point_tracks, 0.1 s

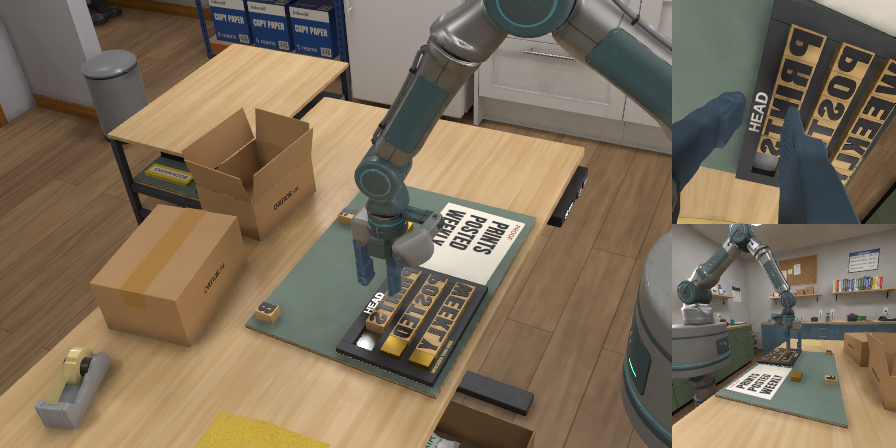R 99 108 1324, 10 78 62, 86 24 -44, 40. Base. Camera 982, -10 -78 -62
0: (387.0, 231.6, 1.250)
1: (375.7, 279.4, 1.338)
2: (405.8, 288.9, 1.311)
base: (0.000, 0.000, 0.000)

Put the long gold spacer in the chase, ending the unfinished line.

0: (391.7, 212.8, 1.287)
1: (380.5, 260.3, 1.375)
2: (409.9, 269.1, 1.348)
